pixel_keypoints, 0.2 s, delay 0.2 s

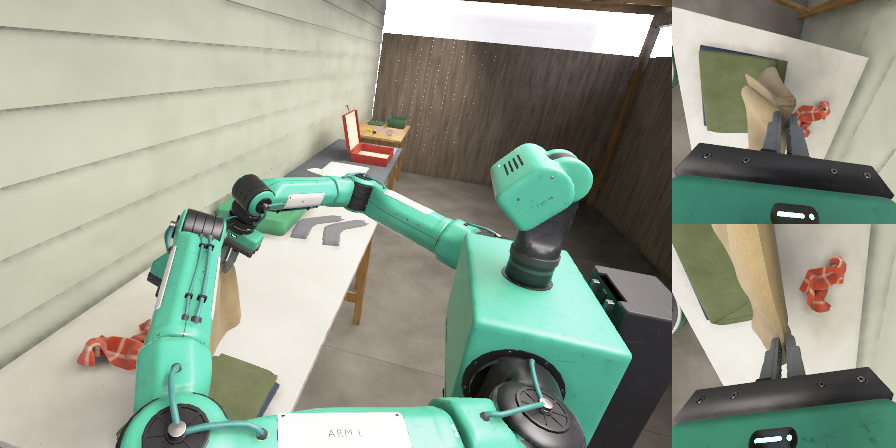R -269 100 951, -43 79 45, -87 -50 4, 7. L -322 179 764, -43 79 44, -87 -50 4, 8. Base. Camera 845, 10 -91 -40

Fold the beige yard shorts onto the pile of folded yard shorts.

R387501513374561512368554512 L329565514306624514321637514 B500500500
